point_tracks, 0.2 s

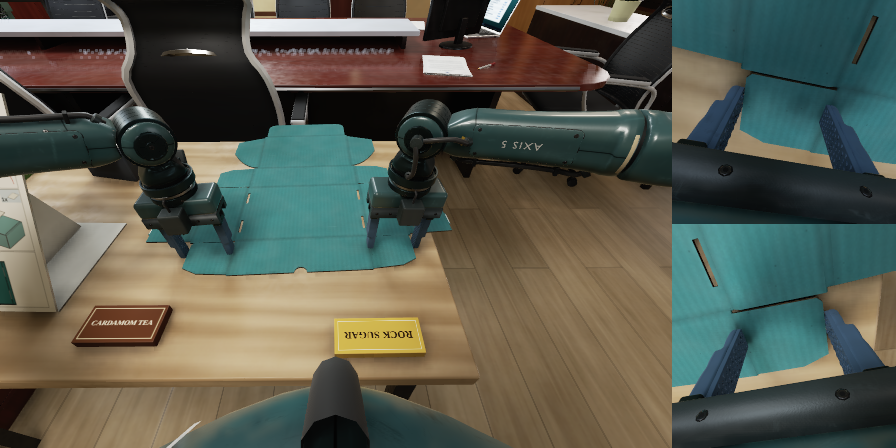R 102 29 519, -5 72 69, 100 0 8, 71. L -227 42 507, 6 72 69, 100 -8 0, 70. Base. Head 0 44. Camera 397, 0 -72 -69
0: (407.6, 184.3, 0.436)
1: (367.2, 239.0, 0.515)
2: (417.1, 238.9, 0.522)
10: (174.8, 192.3, 0.424)
11: (230.6, 244.8, 0.507)
12: (179.2, 249.0, 0.507)
base: (0.000, 0.000, 0.000)
head: (-0.002, 0.767)

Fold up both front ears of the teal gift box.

0: (415.7, 192.3, 0.422)
1: (372.5, 246.9, 0.501)
2: (423.3, 247.2, 0.508)
10: (177.0, 198.9, 0.411)
11: (233.9, 251.7, 0.494)
12: (182.1, 255.8, 0.494)
head: (0.000, 0.767)
